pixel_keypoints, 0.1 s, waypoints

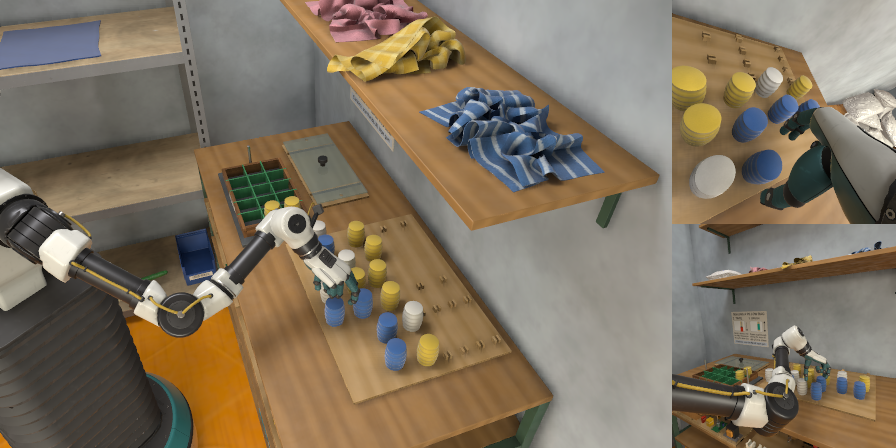R -2 167 1341, 0 76 65, 90 28 -32, 77, tips 15 1 125, 24 92 126, 6 93 125, -10 40 66, -21 39 60. Base. Camera 1116, 0 -76 -65

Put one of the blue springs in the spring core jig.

R498549498480591499518611497t500501500i500501500m500500500r500500500l500500500 B500501500
